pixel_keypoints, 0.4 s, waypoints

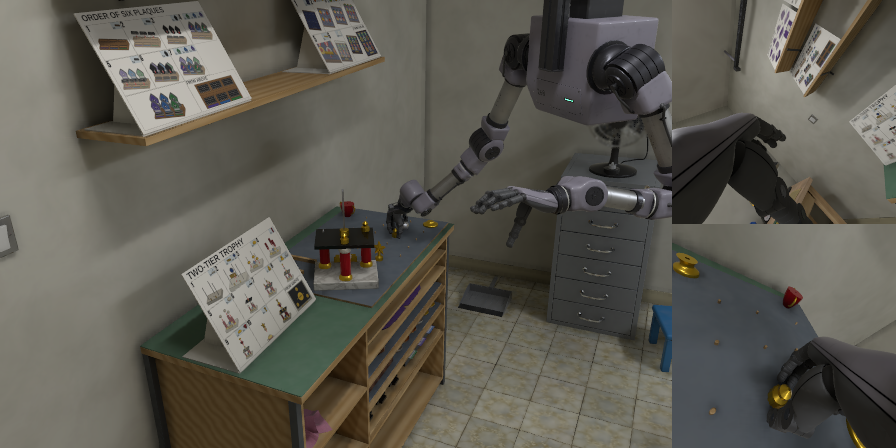R 228 33 2382, 4 92 38, -37 -34 86, 36, tips 15 21 125, 23 72 125, 5 73 126, -11 40 66, -27 38 59. L 353 3 1388, -68 73 2, 71 65 27, 96, tips 15 12 123, 26 -105 124, 5 -106 125, -16 -106 122, -40 -102 103. Base. Camera 975, -4 -92 -38

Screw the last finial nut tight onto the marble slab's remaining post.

R558468500560514502556509498t500506500i500496500m500493500r500500500l500500500
